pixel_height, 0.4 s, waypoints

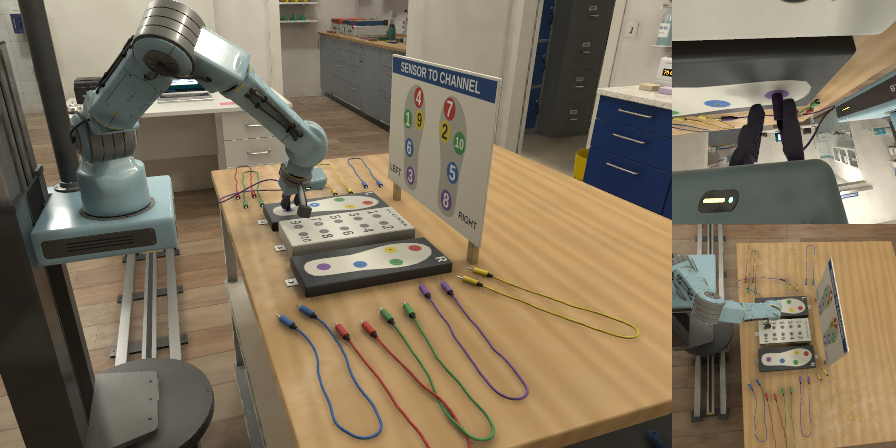R -117 433 1091, -29 85 45, -84 0 -54, 23. Base. Camera 480, 0 41 91, 100 0 0

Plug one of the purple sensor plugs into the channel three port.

R285194068500500500500 B500500500
